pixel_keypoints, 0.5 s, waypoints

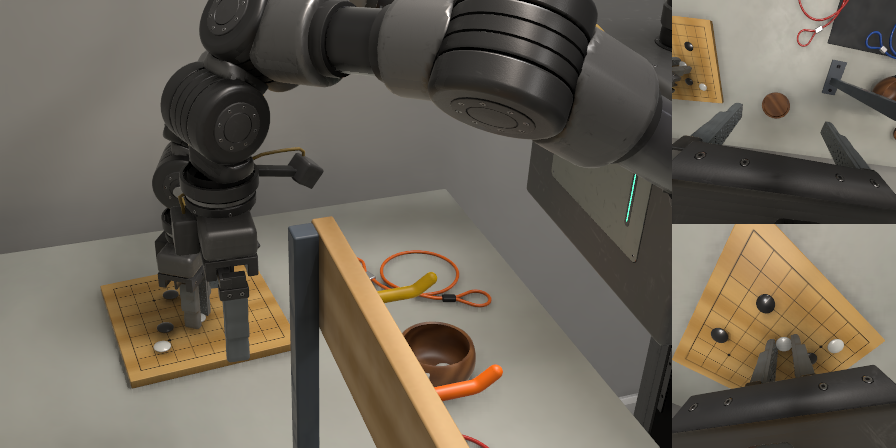R -184 117 1266, -1 86 52, -28 49 -82, 21. L -104 83 922, -1 86 52, 24 50 -83, 110. Base. Camera 784, 1 -86 -52

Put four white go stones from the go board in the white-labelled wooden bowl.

R388476468397584469389607471 L385466500 B500500500
